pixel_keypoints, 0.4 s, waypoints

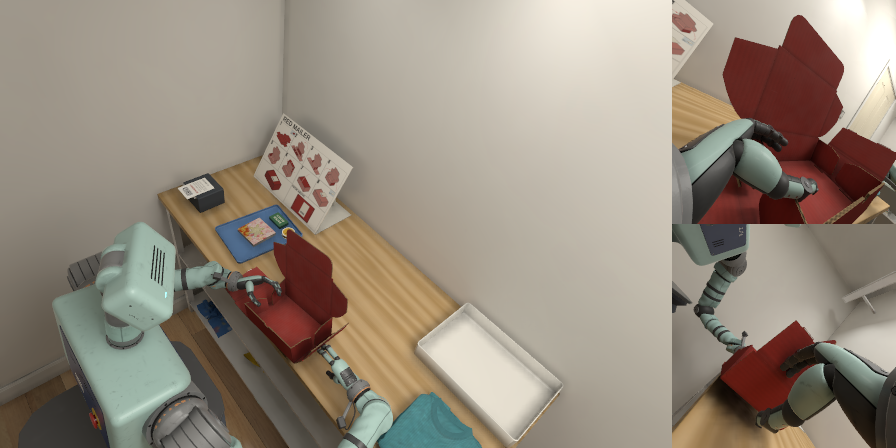R -30 381 1201, -53 -3 85, -29 -93 -21, 59, tips 13 3 104, 17 75 106, 3 74 106. L -212 232 1350, 59 68 -43, -80 48 -35, 58, tips 22 -6 105, 18 -76 106, 5 -77 105. Base. Camera 2012, 11 -70 -70

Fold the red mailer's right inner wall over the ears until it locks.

R505700515486704513476663513t500500500i500500500m500502499 L412570502420622501443599503t491502500i500500500m499501500 B500500500
